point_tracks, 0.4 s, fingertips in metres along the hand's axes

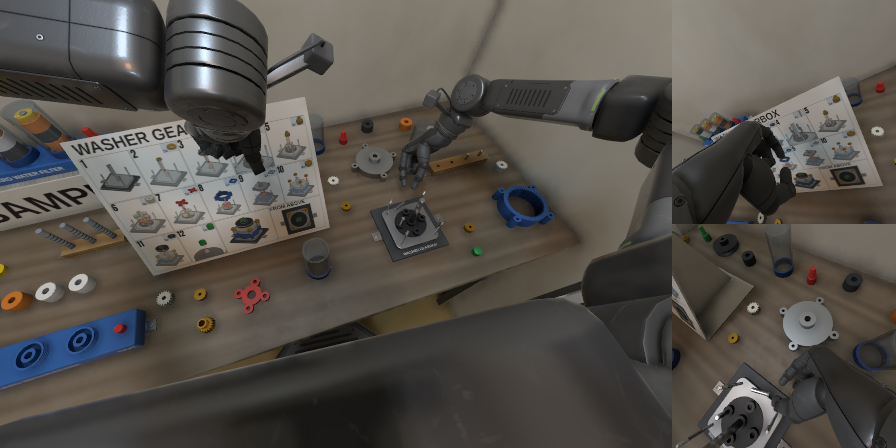R 186 -104 640, -16 95 26, -50 -31 81, 8, tips 15 31 125, 15 62 126, 6 44 74, -10 40 66, -21 39 59. L -137 -99 404, 0 49 87, 60 70 -39, 6, tips 17 -32 106, 18 -62 108, 6 -44 75, -10 -40 66, -22 -39 59. Base. Head -12 59. Camera 567, 0 -49 -87
0: (420.0, 132.2, 0.608)
1: (412.4, 182.7, 0.628)
2: (404.4, 180.8, 0.651)
3 thumb: (0.015, 0.031, 0.125)
4 index: (0.015, 0.062, 0.126)
5 middle: (0.006, 0.044, 0.074)
6 ring: (-0.010, 0.040, 0.066)
7 little: (-0.021, 0.039, 0.059)
10: (219.3, 89.9, 0.300)
11: (253.1, 165.9, 0.399)
12: (245.6, 156.3, 0.409)
13 thumb: (0.017, -0.032, 0.106)
14 index: (0.018, -0.062, 0.108)
15 middle: (0.006, -0.044, 0.075)
16 ring: (-0.010, -0.040, 0.066)
17 little: (-0.022, -0.039, 0.059)
base: (0.000, 0.000, 0.000)
head: (-0.208, 1.027)

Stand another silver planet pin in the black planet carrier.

0: (417.4, 141.6, 0.613)
1: (409.7, 191.5, 0.634)
2: (401.3, 189.1, 0.656)
4 index: (0.015, 0.063, 0.126)
7 little: (-0.021, 0.039, 0.060)
10: (219.3, 89.9, 0.300)
11: (253.1, 165.9, 0.399)
12: (245.7, 156.3, 0.410)
13 thumb: (0.017, -0.032, 0.107)
15 middle: (0.006, -0.043, 0.074)
17 little: (-0.021, -0.039, 0.059)
